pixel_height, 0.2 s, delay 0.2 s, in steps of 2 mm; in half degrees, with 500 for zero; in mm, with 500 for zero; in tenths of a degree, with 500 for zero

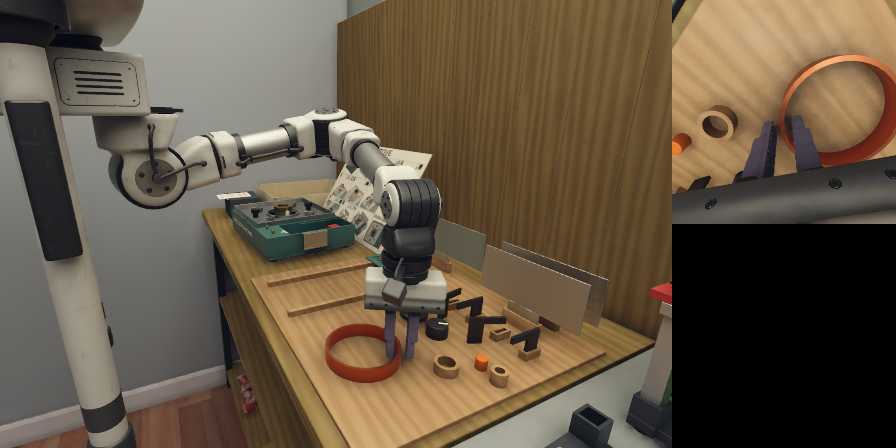R 98 338 473, -1 100 -1, -99 -1 11, 19. Base. Camera 1217, 0 29 96, 100 -1 0

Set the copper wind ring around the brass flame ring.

R399346440500500500484 B500500500
